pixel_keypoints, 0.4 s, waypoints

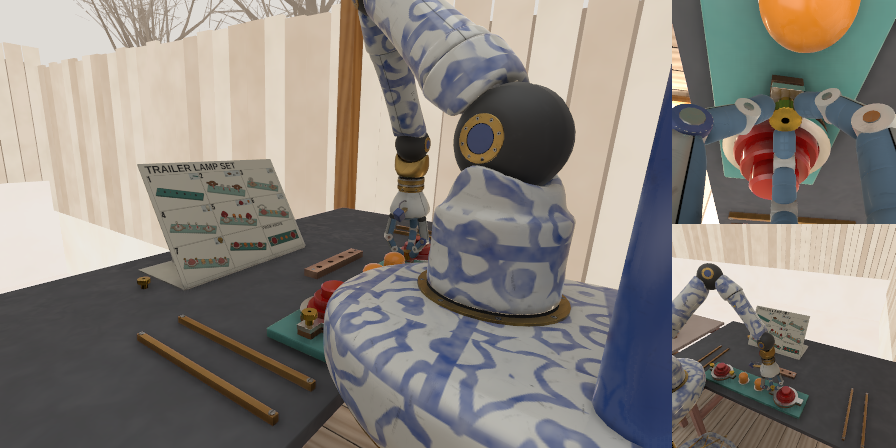R 172 64 858, 2 95 32, -57 -25 79, 19, tips 0 -16 145, 16 8 145, -16 9 146. Base. Camera 319, 3 -97 -23

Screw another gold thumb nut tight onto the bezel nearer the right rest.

R573466500570541506572536495t500505498i487497494m511492494 B500500500
